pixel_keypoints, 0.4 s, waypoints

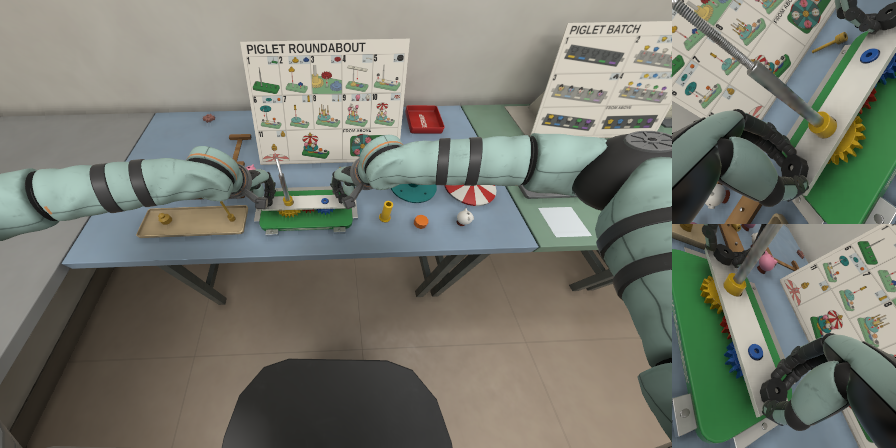R 20 -65 593, 0 55 83, -57 -68 46, 19, tips 11 24 104, 20 56 105, 5 56 105. L -171 -59 589, -1 55 84, -24 81 -54, 20, tips 13 -23 104, 20 -56 105, 5 -55 105. Base. Head 1 46. Camera 517, 0 -54 -84

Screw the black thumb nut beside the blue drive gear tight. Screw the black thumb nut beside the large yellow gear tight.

R508403496507465502506453494t504511497i499493498m500494498 L415407498425466510434460487t500489497i499506498m500506498 B500501500
